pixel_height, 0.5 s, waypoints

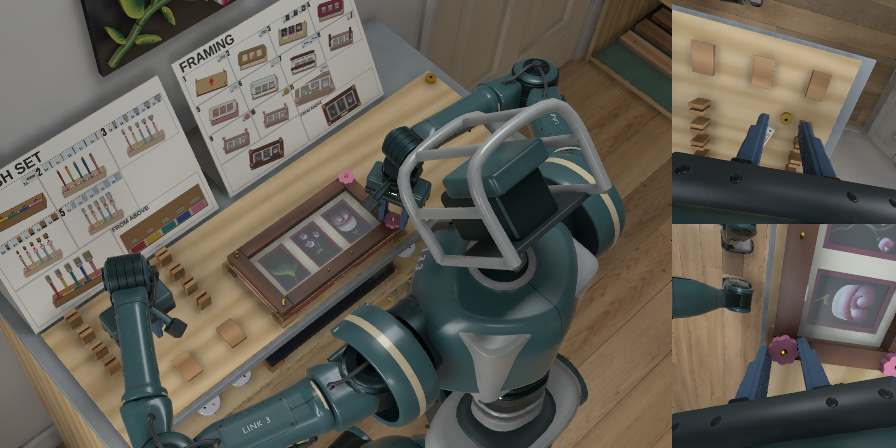R 159 1526 1029, -1 100 -2, -90 0 44, 31. L -270 1458 732, 0 100 1, -74 0 -67, 35. Base. Camera 1588, 3 83 55, 100 -3 0

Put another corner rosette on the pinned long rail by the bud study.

R392216062500500500515 L145337130 B500500500
